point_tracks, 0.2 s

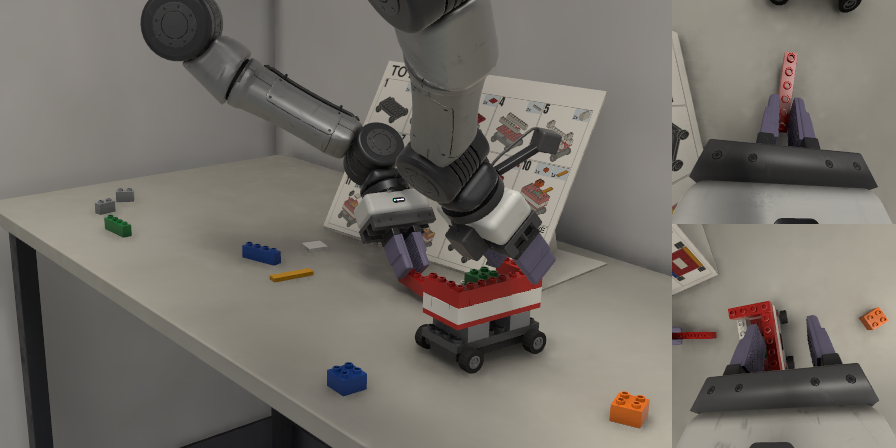R 206 37 1105, 56 61 56, 53 25 -81, 52. L 102 56 1348, 28 89 -36, -90 12 -41, 14. Base. Camera 488, 0 -96 -29
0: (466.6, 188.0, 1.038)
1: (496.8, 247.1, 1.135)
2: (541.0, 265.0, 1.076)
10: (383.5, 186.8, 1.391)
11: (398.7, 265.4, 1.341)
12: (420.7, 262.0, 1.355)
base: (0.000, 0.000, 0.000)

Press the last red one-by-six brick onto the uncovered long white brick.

0: (484.5, 180.4, 1.027)
1: (516.3, 248.2, 1.116)
2: (555.9, 267.9, 1.054)
10: (395.5, 167.2, 1.377)
11: (407.0, 245.9, 1.327)
12: (420.9, 244.7, 1.332)
